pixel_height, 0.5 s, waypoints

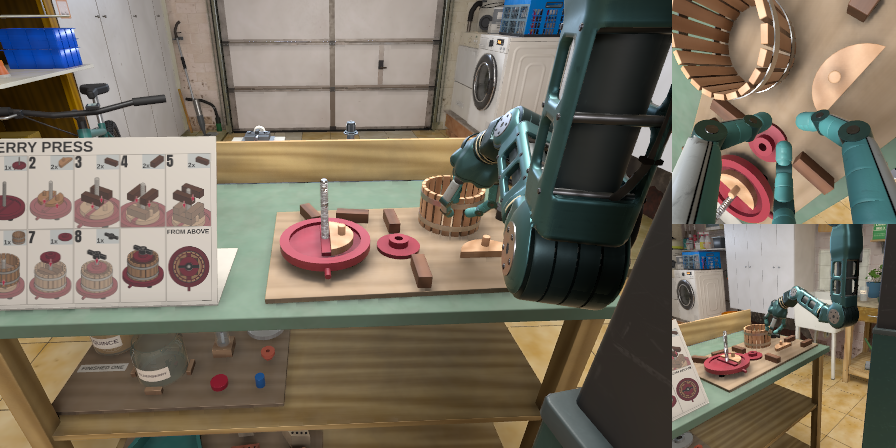R 245 340 710, -9 92 37, 6 38 -92, 30, tips 0 -23 152, 20 11 152, -20 12 153. Base. Camera 458, 0 47 88, 100 0 0

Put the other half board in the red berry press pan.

R492205117441507525501t500500500i499500500m500500500 B500500500
